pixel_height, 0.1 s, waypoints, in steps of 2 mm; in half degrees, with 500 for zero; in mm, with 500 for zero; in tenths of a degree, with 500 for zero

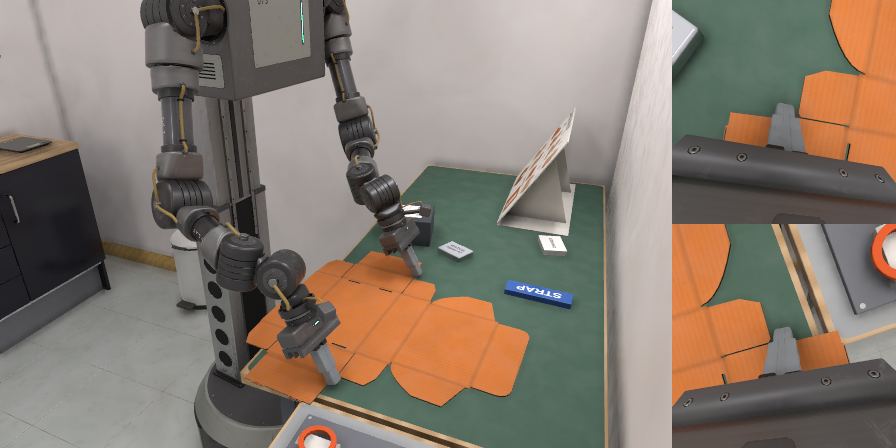R -24 641 706, 40 88 -26, -56 0 -83, 0. L 177 641 1065, 41 88 -24, -51 0 -86, 0. Base. Camera 1476, -1 43 90, 100 3 0

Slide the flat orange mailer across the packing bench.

R303366418501499501501 L383263417501498502500 B500500501
